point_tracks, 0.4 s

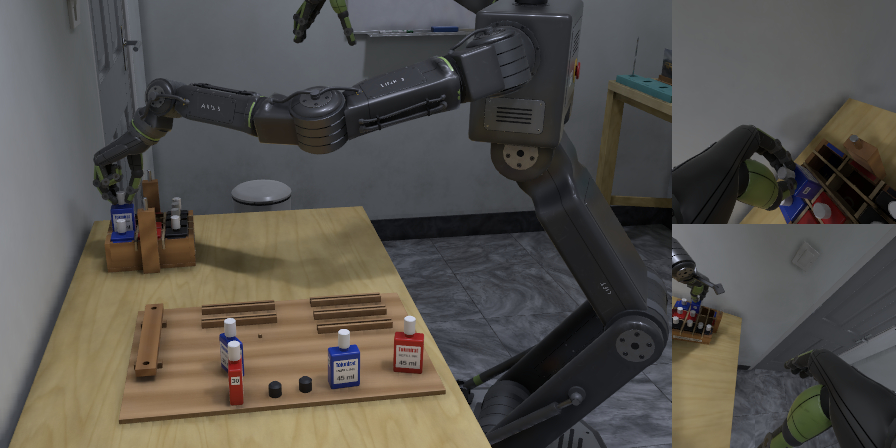R -23 -380 1557, 0 93 37, -93 -13 33, 96, tips 15 -12 123, 21 106 124, 4 106 125, -13 107 122, -28 104 102. L -404 -52 1436, -4 93 35, 99 7 -9, 7, tips 15 -35 124, 24 -56 125, 6 -58 125, -10 -42 56, -22 -42 51. Base. Camera 611, 0 -93 -37
0: (323.2, -24.2, 1.512)
1: (350.4, 38.8, 1.538)
2: (297.7, 36.0, 1.576)
3: (0.015, -0.012, 0.123)
4: (0.021, 0.106, 0.124)
5: (0.004, 0.106, 0.125)
6: (-0.013, 0.107, 0.122)
7: (-0.028, 0.104, 0.102)
10: (116.5, 133.1, 1.394)
11: (127.7, 195.7, 1.435)
12: (113.7, 194.8, 1.437)
13: (0.015, -0.035, 0.124)
14: (0.024, -0.056, 0.125)
15: (0.006, -0.058, 0.125)
16: (-0.010, -0.042, 0.056)
17: (-0.022, -0.042, 0.051)
base: (0.000, 0.000, 0.000)

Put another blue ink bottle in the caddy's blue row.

0: (323.2, -24.2, 1.513)
1: (350.4, 38.8, 1.538)
2: (297.7, 36.0, 1.577)
10: (117.4, 139.0, 1.398)
11: (126.6, 201.1, 1.440)
12: (116.4, 200.4, 1.442)
13: (0.016, -0.045, 0.121)
14: (0.023, -0.051, 0.123)
15: (0.006, -0.053, 0.123)
16: (-0.011, -0.042, 0.056)
17: (-0.021, -0.041, 0.051)
